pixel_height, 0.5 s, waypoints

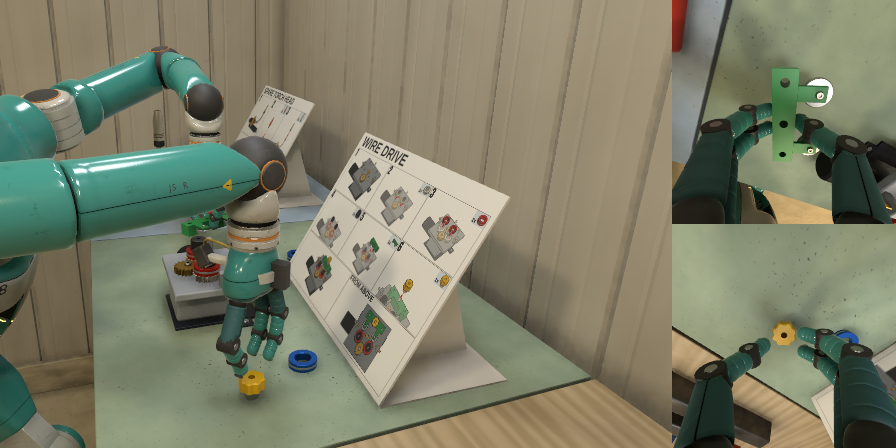R -87 385 595, -2 100 -1, 40 2 92, 29, tips 0 -23 145, 12 23 146, -12 23 147. L -245 380 1077, 0 100 0, 74 0 -67, 19, tips 0 18 145, 12 -18 146, -12 -18 147. Base. Camera 444, 1 33 94, 100 -4 0

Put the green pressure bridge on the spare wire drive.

R251355059500499500501t500501500i500500500m500500500 L223211121500619501485t500485494i500512496m500511496 B500500500
